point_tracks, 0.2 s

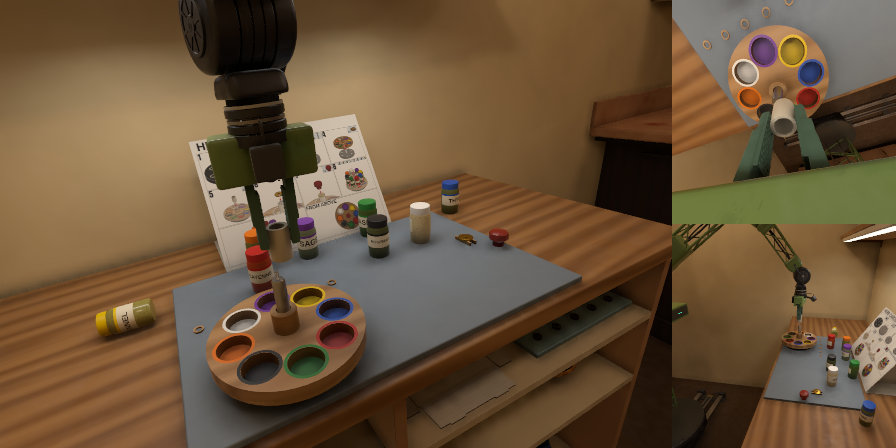R -69 26 445, 11 92 39, 94 -22 25, 27. Base. Camera 372, -11 -91 -39
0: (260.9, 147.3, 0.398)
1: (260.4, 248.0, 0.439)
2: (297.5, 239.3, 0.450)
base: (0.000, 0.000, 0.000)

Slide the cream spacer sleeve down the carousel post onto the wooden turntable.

0: (254.4, 158.6, 0.399)
1: (256.0, 257.5, 0.441)
2: (289.5, 249.5, 0.451)
